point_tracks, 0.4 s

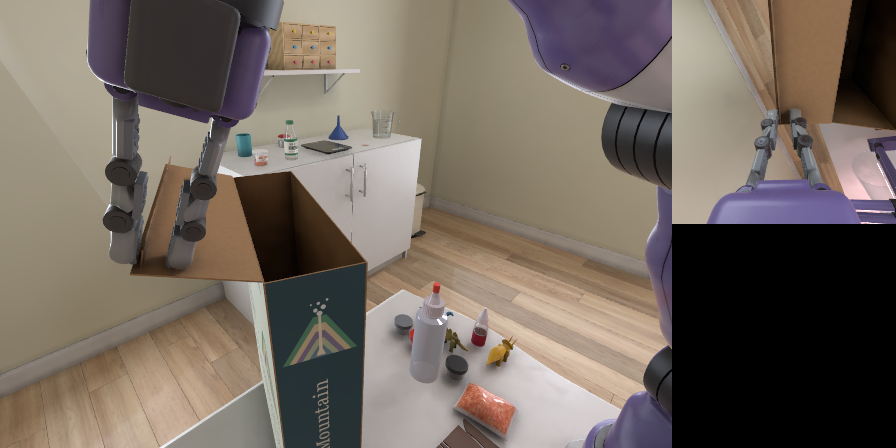R -99 7 188, -34 85 40, 89 15 44, 14. Camera 439, 0 -90 -43
0: (194.0, -8.4, 0.141)
1: (119.5, 231.4, 0.181)
2: (188.2, 239.8, 0.196)

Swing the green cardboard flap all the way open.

0: (189.7, 9.9, 0.143)
1: (117.9, 242.7, 0.183)
2: (185.5, 250.1, 0.198)
